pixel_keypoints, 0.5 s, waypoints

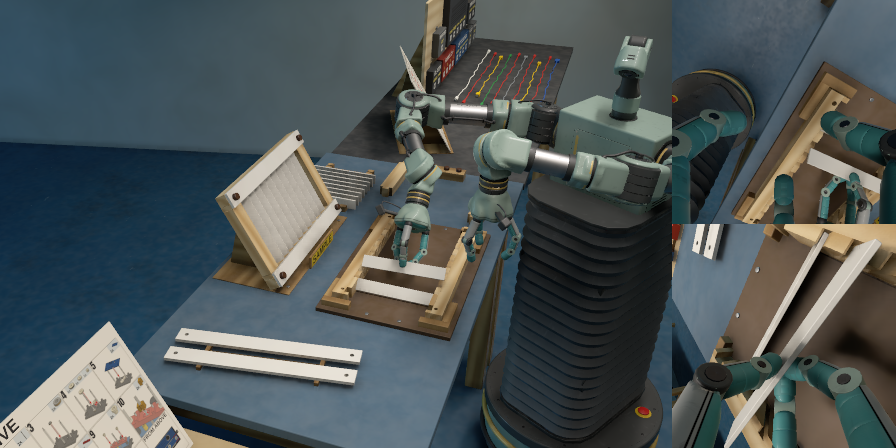R 169 97 1830, -23 95 -22, 28 28 92, 0, tips 0 -10 146, 4 5 146, -6 5 145. L 327 56 1620, 0 87 50, -79 30 -53, 68, tips 0 42 147, 37 -21 146, -36 -21 146. Base. Camera 1886, 0 -87 -50

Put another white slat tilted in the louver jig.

R575497505564560498566566506t500521487i479485481m522486482 L653465500t500499500i500500500m500500500 B500500500
